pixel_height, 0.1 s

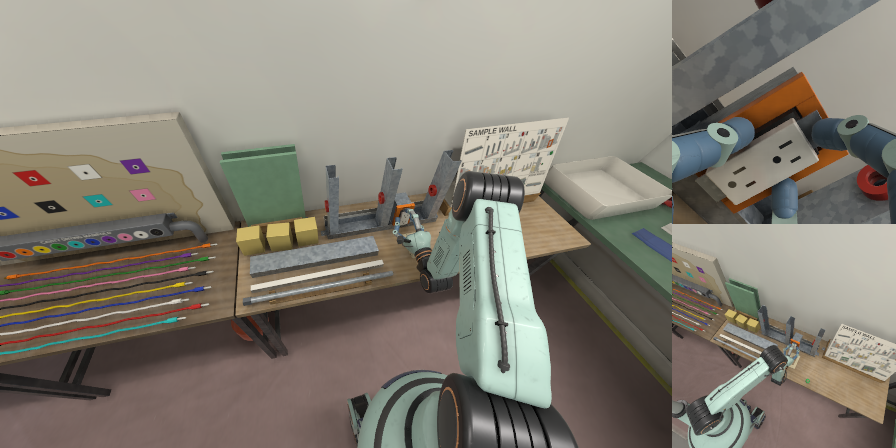R 261 660 587, -20 -8 98, 86 -50 14, 43, tips 0 -30 147, 25 14 146, -26 15 147. Base. Head -12 50. Camera 759, 0 77 64, 100 0 0

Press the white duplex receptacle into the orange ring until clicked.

R405217095498501500501t500500500i500500500m501500500
